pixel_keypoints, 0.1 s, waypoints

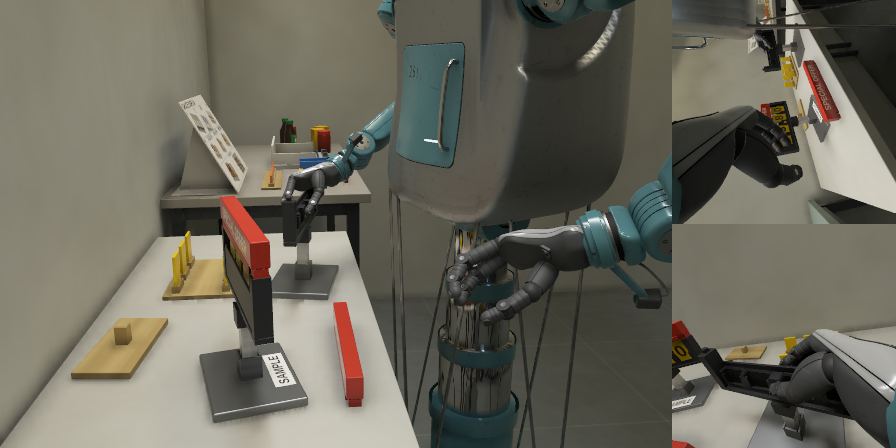R -72 -31 1243, -10 76 -64, -99 -3 11, 12, tips 14 33 125, 20 60 125, 4 60 126. L 163 93 694, -74 65 -16, 50 38 -78, 33, tips 15 -23 124, 21 -71 125, 4 -71 125. Base. Camera 1216, -1 -97 -26

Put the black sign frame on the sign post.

R472417501474478500456477501t500498500i500503500m500503500 L709517500653633503624603498t500500500i500500500m500500500 B500501500
